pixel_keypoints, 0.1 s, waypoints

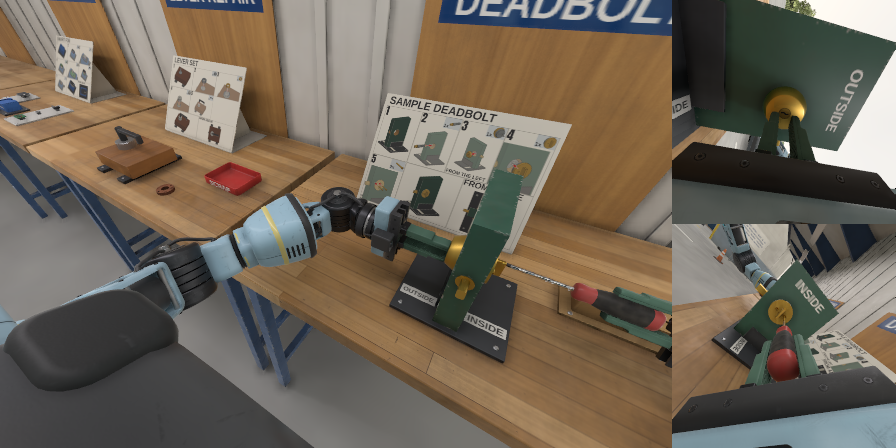R 408 119 401, -86 -35 37, 27 -93 -24, 29. L 182 44 485, 85 35 -40, 0 -76 -65, 15. Base. Camera 490, 0 -76 -65

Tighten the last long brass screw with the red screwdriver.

R877683504774629495781612512 L541500499606525500601546500 B501500500
